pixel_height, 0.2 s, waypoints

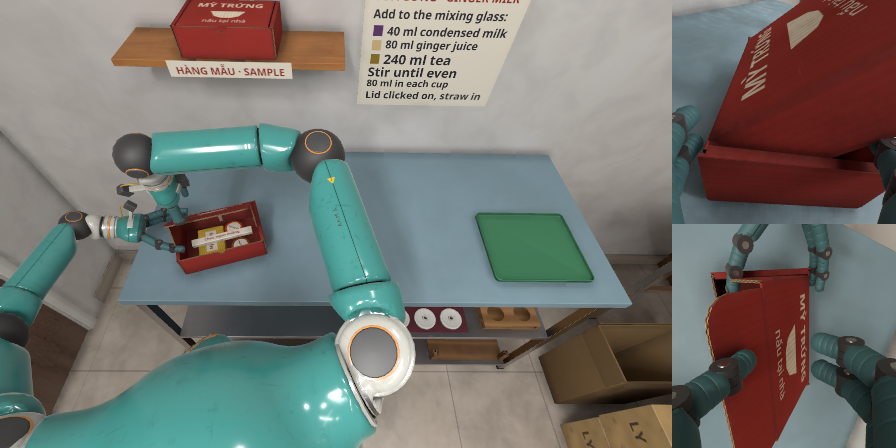R -347 603 497, -11 94 33, -29 -35 89, 41, tips 0 -30 145, 12 28 147, -12 29 146. L -411 754 532, 92 33 19, 26 -17 -95, 126, tips 0 73 145, 12 -71 147, -12 -71 146. Base. Camera 833, 2 80 60, 100 -2 0

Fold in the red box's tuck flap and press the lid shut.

R180204229500500500502t500498500i500500500m500500500 L181230072500500500499t500500500i500500500m500500500 B500500500
